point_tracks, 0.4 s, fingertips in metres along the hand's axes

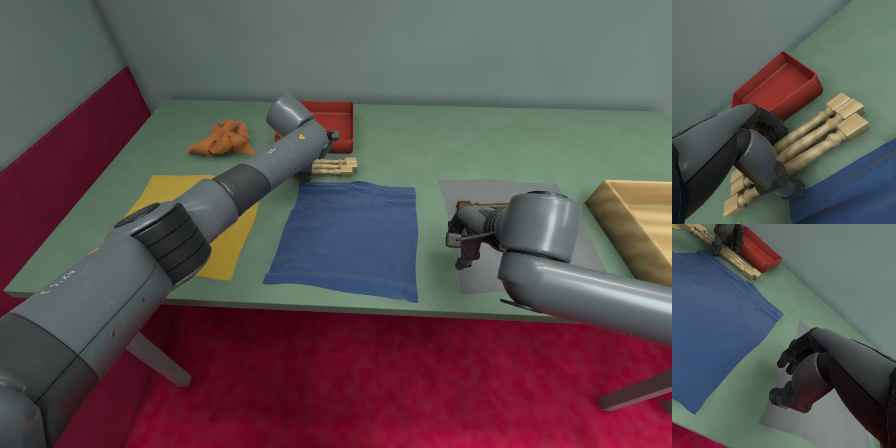R 228 52 580, -1 66 75, 8 -75 66, 32, tips 17 22 124, 26 71 125, 6 71 125, -15 71 121. L -70 -158 828, 2 66 75, -2 75 -66, 73, tips 16 -2 124, 28 -91 125, 6 -92 125, -17 -91 121. Base. Head 0 49. Camera 537, 0 -66 -75
0: (481.0, 205.2, 0.491)
1: (460.5, 262.6, 0.563)
2: (455.4, 239.9, 0.598)
3 thumb: (0.017, 0.022, 0.124)
4 index: (0.026, 0.071, 0.125)
5 middle: (0.006, 0.071, 0.125)
6 ring: (-0.015, 0.071, 0.121)
10: (304.5, 122.7, 0.737)
11: (307.4, 174.9, 0.797)
12: (309.8, 152.8, 0.858)
13 thumb: (0.016, -0.002, 0.124)
14 index: (0.028, -0.091, 0.125)
15 middle: (0.006, -0.092, 0.125)
16 ring: (-0.017, -0.091, 0.121)
base: (0.000, 0.000, 0.000)
head: (0.002, 0.849)

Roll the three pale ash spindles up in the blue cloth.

0: (481.0, 205.2, 0.491)
1: (460.5, 262.6, 0.563)
2: (455.4, 239.8, 0.598)
4 index: (0.026, 0.070, 0.125)
10: (304.8, 123.7, 0.740)
11: (307.6, 175.7, 0.800)
12: (310.0, 153.6, 0.861)
16 ring: (-0.016, -0.090, 0.121)
head: (0.003, 0.848)
